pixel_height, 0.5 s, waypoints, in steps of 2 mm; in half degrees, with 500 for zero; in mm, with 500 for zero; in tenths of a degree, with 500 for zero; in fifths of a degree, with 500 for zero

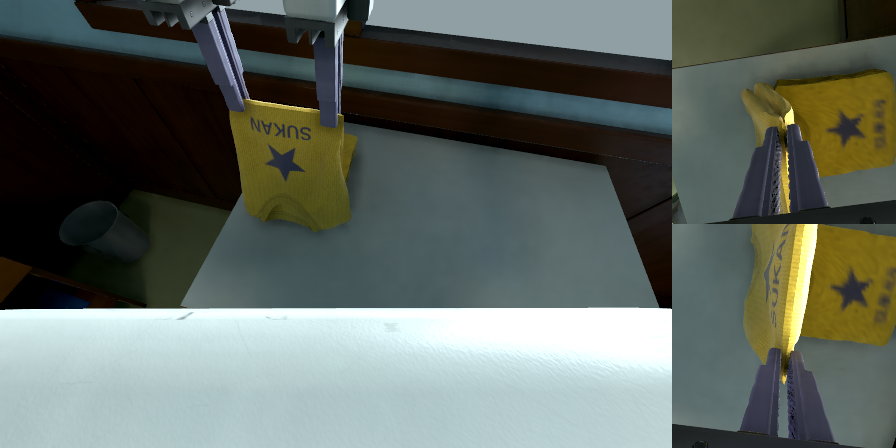R -8 238 324, 0 100 0, 24 0 97, 8. L -152 238 360, 0 100 0, 25 0 97, 8. Base. Head 0 60. Camera 1255, 0 87 50, 100 0 0

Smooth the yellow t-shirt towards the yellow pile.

R334110502500500500499 L247095502500500500501 B500500500
